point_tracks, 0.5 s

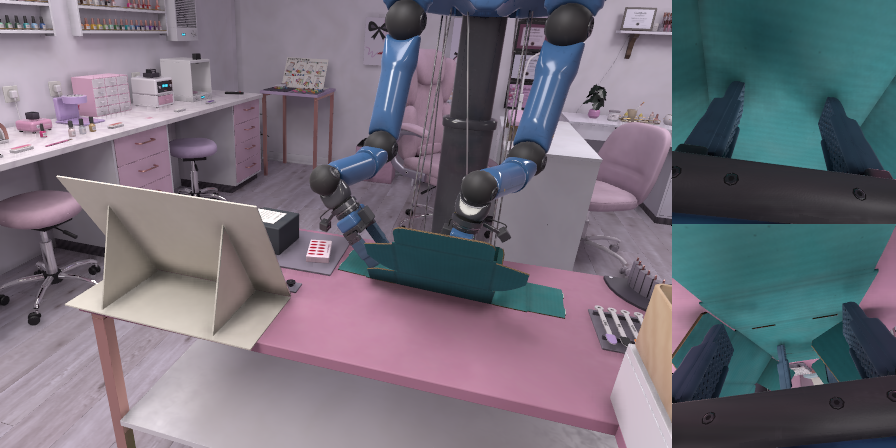R 105 72 1151, 59 80 7, 36 -35 86, 94. L 268 116 1116, -20 88 43, -36 35 -87, 65. Base. Camera 546, 4 -92 -39
0: (348.9, 213.1, 1.142)
1: (370.9, 262.0, 1.102)
2: (384.0, 243.3, 1.200)
10: (463.2, 227.8, 1.064)
11: (444.5, 279.8, 1.079)
12: (449.8, 264.2, 1.152)
base: (0.000, 0.000, 0.000)

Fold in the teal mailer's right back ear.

0: (334.7, 220.5, 1.092)
1: (352.5, 274.3, 1.058)
2: (367.8, 254.0, 1.156)
10: (463.1, 233.2, 1.069)
11: (444.2, 284.7, 1.085)
12: (449.4, 268.9, 1.158)
